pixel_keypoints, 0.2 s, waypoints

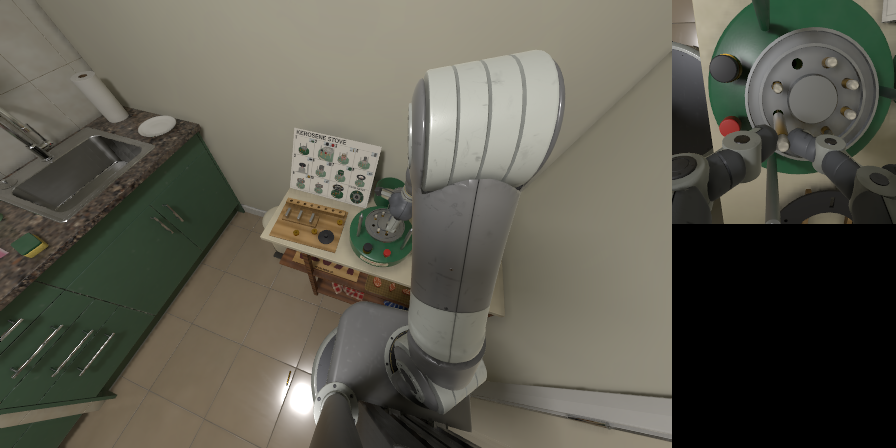R 204 -10 823, -10 44 89, 41 -80 44, 6, tips 0 -17 175, 30 95 176, 0 12 177, -30 96 176. Base. Camera 1709, 0 -54 -84

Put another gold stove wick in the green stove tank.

R566472510554499512555494506t500508497i500500500m500487495r500500500 B500500500
